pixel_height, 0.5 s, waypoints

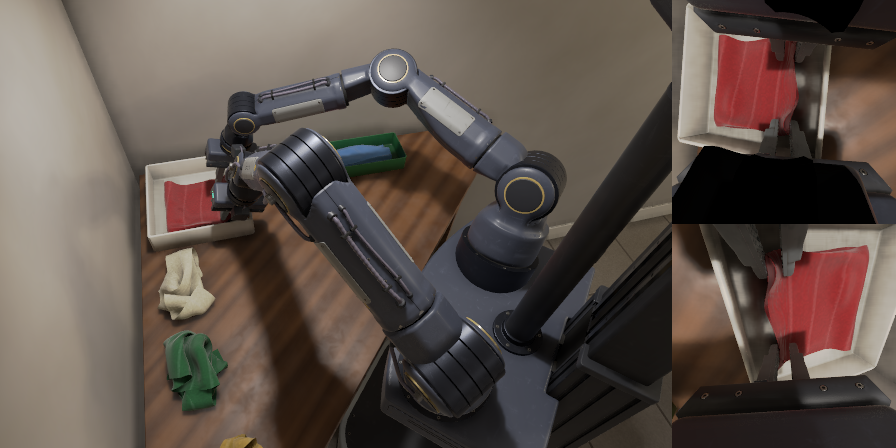R -238 849 795, -33 94 2, -92 -31 -24, 15. L -210 850 693, -37 89 25, 92 31 25, 15. Base. Camera 889, 3 78 62, 100 -4 0

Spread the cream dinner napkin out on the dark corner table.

R227155118504500488500 L231190117503500488500 B500500500
